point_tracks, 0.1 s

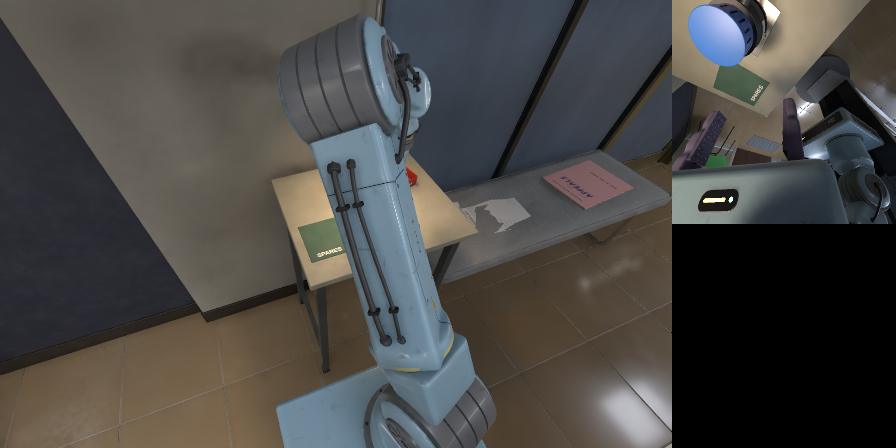R 125 -107 724, 0 66 75, 93 27 -24, 72. Base. Camera 680, 0 -67 -75
0: (396.9, 129.8, 0.635)
1: (370.2, 171.5, 0.736)
2: (409.2, 181.0, 0.713)
base: (0.000, 0.000, 0.000)

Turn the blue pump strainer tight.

done
